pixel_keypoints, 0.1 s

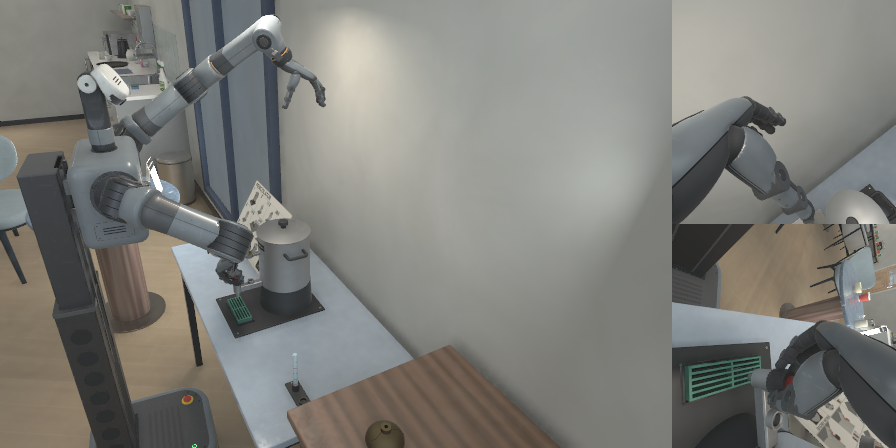R -361 201 1661, 29 64 71, -92 -3 40, 27, tips 17 24 124, 25 68 124, 6 68 124, -13 41 57. L -99 -373 1430, -2 89 46, -93 16 -34, 96, tips 17 13 122, 29 -106 123, 6 -107 125, -18 -107 121. Base. Camera 1115, 2 -89 -46

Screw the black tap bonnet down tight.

R382550508402583500397580501t501515497i500494499m500496499r500501499 L467259500 B500500500
